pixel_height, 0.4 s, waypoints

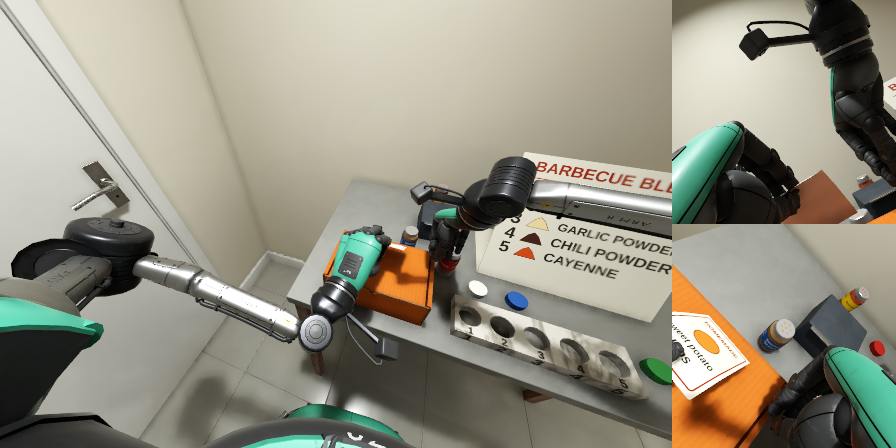R 213 386 303, -5 97 -23, 15 24 96, 0, tips 14 42 123, 21 51 126, 4 51 125, -13 51 122, -28 53 109. L 95 352 305, 51 48 71, -18 87 -46, 0, tips 15 -39 124, 21 -51 125, 4 -50 125, -12 -47 122, -28 -49 110. Base. Head 14 41. Camera 532, -1 69 72, 100 1 0

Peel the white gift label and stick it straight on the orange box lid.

R422249141500500500500t501502500i500497499m500500500r500500500l500500500 L383243179t502490497i499506498m500503499r500500500l500500500 E499500
